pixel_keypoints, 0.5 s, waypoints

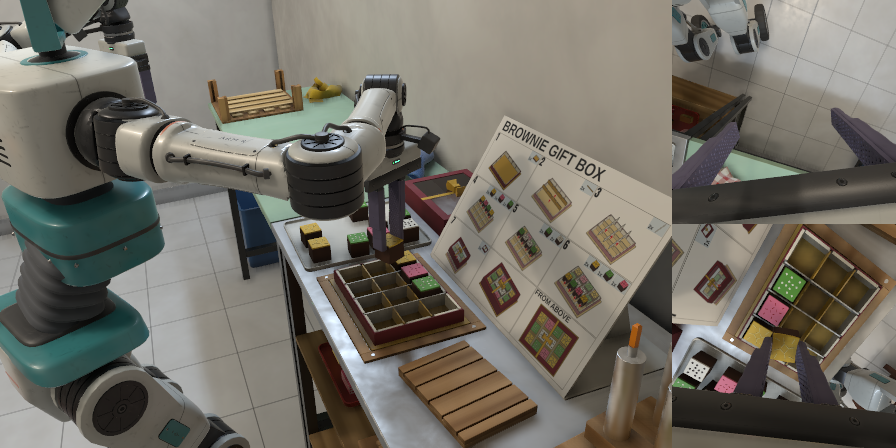R 92 25 1051, 7 88 47, -73 37 -57, 33. L -464 -260 1391, 8 88 46, -72 -27 64, 128. Base. Camera 620, -8 -88 -47

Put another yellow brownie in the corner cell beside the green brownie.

R595465420607558417582569431 L290256500
